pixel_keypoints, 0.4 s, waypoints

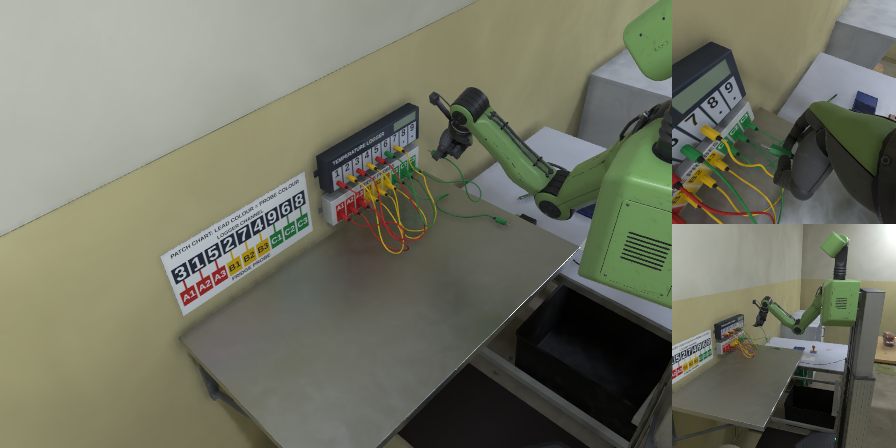R 262 -165 1460, -43 69 58, 57 -29 77, 0, tips 17 35 105, 19 57 108, 6 45 63, -10 43 56. Base. Camera 1030, -8 -76 -65

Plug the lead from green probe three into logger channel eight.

R609338535586396531589396526t503522486i505478484m500500501r500500500
